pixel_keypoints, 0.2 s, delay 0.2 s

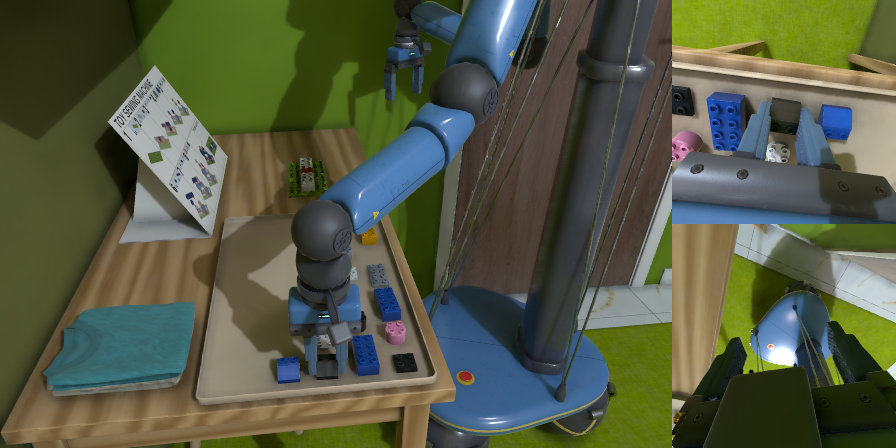R 189 -370 1426, 2 86 51, 78 -33 53, 94. L -14 200 740, 2 86 51, -100 4 -3, 31. Base. Camera 574, -2 -86 -51

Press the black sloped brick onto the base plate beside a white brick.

R568236500 L487593490482692492497691491 B500500500
